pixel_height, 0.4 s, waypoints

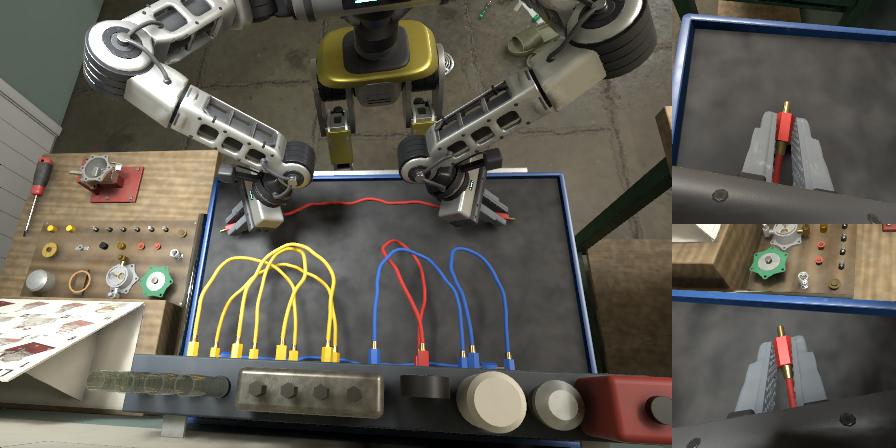R -289 733 306, -72 66 -21, -28 0 96, 15. L 206 733 302, 72 67 -21, -28 0 -96, 15. Base. Camera 748, -11 92 38, 99 12 0

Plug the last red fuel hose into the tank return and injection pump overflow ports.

R229218047500501499485 L501207046500500500486
